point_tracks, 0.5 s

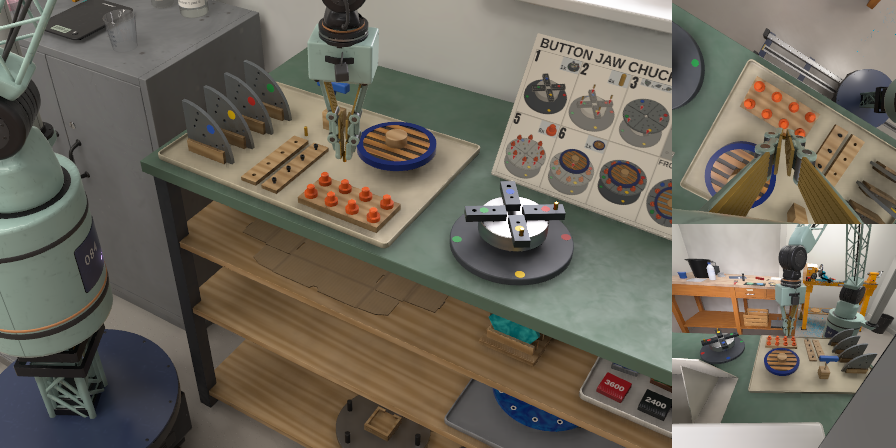R 17 -155 1654, 2 78 62, -98 -11 16, 6. Base. Camera 1025, -4 -78 -62
0: (343.1, 91.7, 1.579)
1: (350.2, 145.6, 1.652)
2: (337.2, 144.4, 1.656)
base: (0.000, 0.000, 0.000)

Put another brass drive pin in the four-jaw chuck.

0: (407.1, 92.0, 1.535)
1: (411.0, 147.3, 1.608)
2: (400.7, 146.5, 1.611)
